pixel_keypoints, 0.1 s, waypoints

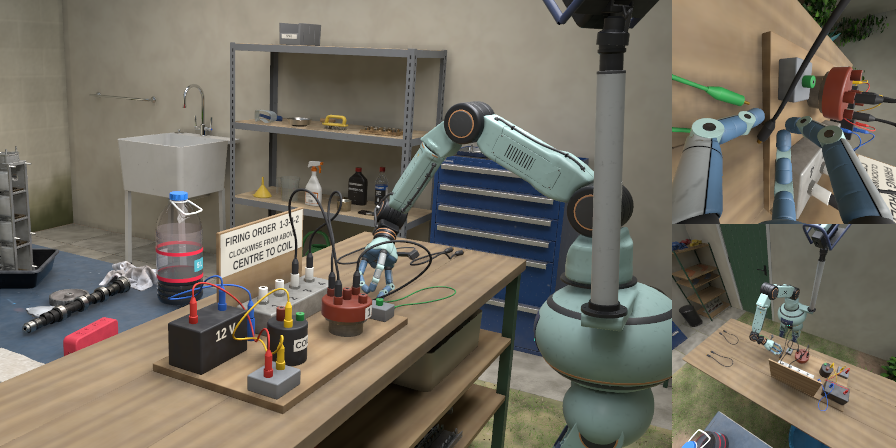R 90 163 1834, -24 75 -61, -68 -59 -45, 20, tips 0 -34 147, 9 5 147, -8 4 146. Base. Camera 1491, 3 -97 -24

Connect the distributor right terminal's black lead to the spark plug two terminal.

R543549494537609492529599494t500500500i501500500m500500500 B500500500
